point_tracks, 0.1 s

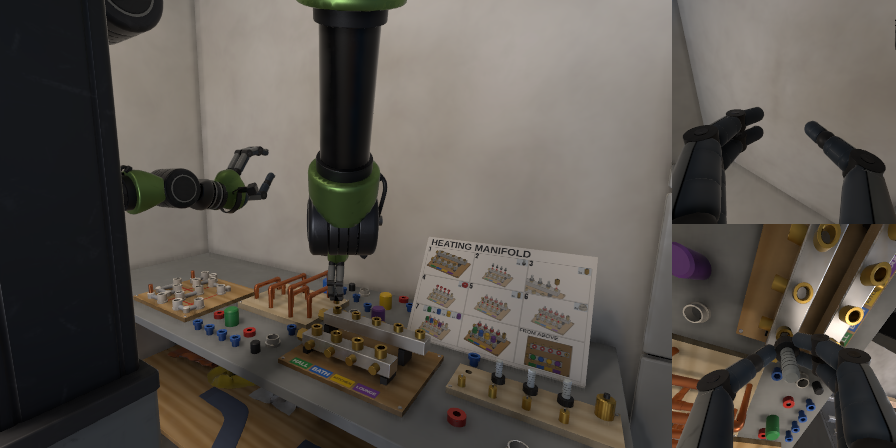R 4 187 947, -2 100 9, -14 9 -99, 17, tips 0 -16 144, 12 17 145, -12 18 146. L -169 -137 825, 51 -58 64, 26 81 52, 44, tips 0 31 145, 12 -30 147, -12 -30 147. Base. Camera 481, 0 -99 -17
0: (337.2, 248.2, 0.936)
1: (337.3, 290.2, 0.965)
2: (335.5, 294.1, 0.929)
3: (0.000, -0.016, 0.144)
4: (0.012, 0.017, 0.145)
5: (-0.012, 0.018, 0.146)
10: (227.6, 191.1, 0.748)
11: (268.4, 176.7, 0.842)
12: (258.3, 152.2, 0.808)
13: (0.000, 0.031, 0.145)
14: (0.012, -0.030, 0.147)
15: (-0.012, -0.030, 0.147)
base: (0.000, 0.000, 0.000)

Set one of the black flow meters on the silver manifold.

0: (337.6, 248.1, 0.936)
1: (337.3, 290.8, 0.959)
2: (336.2, 293.2, 0.936)
3: (0.000, 0.011, 0.130)
4: (0.012, -0.006, 0.135)
5: (-0.012, -0.007, 0.134)
10: (227.6, 191.2, 0.748)
11: (268.4, 176.7, 0.842)
12: (258.3, 152.1, 0.808)
13: (0.000, 0.032, 0.145)
